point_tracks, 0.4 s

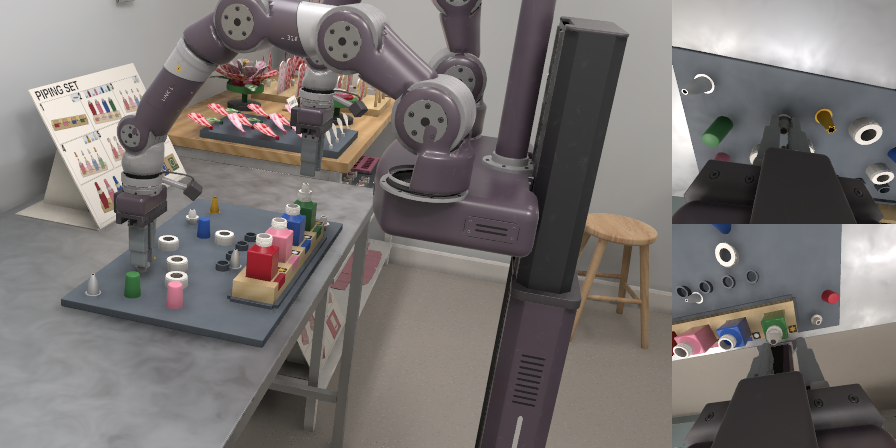R -49 -112 1513, -10 93 34, 23 -31 92, 34. L -338 57 1341, -9 94 34, 23 -32 92, 15. Base. Camera 596, 10 -93 -35
0: (315.5, 105.6, 1.472)
1: (306.3, 169.3, 1.488)
2: (313.6, 162.5, 1.538)
10: (141.4, 190.2, 1.300)
11: (145.9, 252.1, 1.357)
12: (136.6, 259.2, 1.325)
base: (0.000, 0.000, 0.000)

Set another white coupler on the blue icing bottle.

0: (328.6, 127.8, 1.548)
1: (319.8, 188.1, 1.565)
2: (326.4, 181.0, 1.615)
10: (141.5, 190.1, 1.301)
11: (145.6, 252.3, 1.356)
12: (137.1, 258.7, 1.327)
